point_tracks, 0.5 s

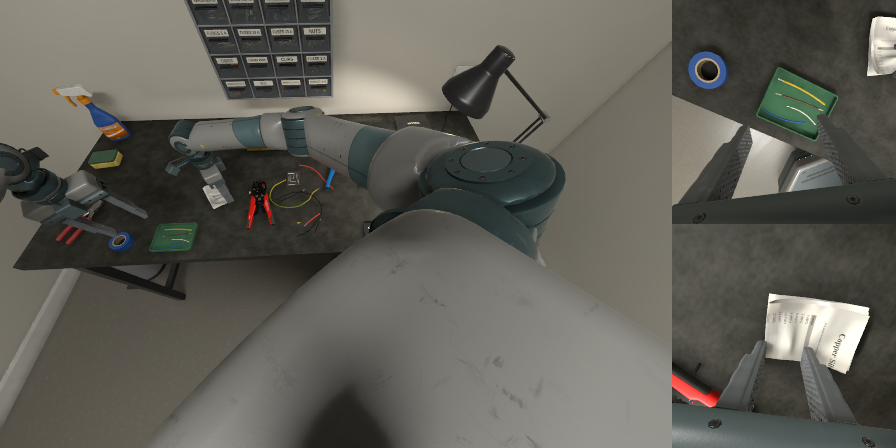R -406 -109 836, -1 48 88, -54 -74 40, 41. L -576 -4 615, 5 37 93, 79 -58 19, 77. Camera 691, 0 -49 -87
0: (211.0, 171.7, 0.731)
1: (229.2, 199.4, 0.824)
2: (223.4, 188.2, 0.848)
10: (76.7, 201.3, 0.504)
11: (142.4, 211.4, 0.625)
12: (108.0, 231.8, 0.606)

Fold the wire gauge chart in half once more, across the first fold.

0: (213.0, 174.4, 0.741)
1: (231.0, 201.7, 0.833)
2: (225.2, 190.3, 0.859)
10: (103.9, 207.8, 0.544)
11: (160.4, 212.5, 0.659)
12: (141.0, 220.1, 0.664)
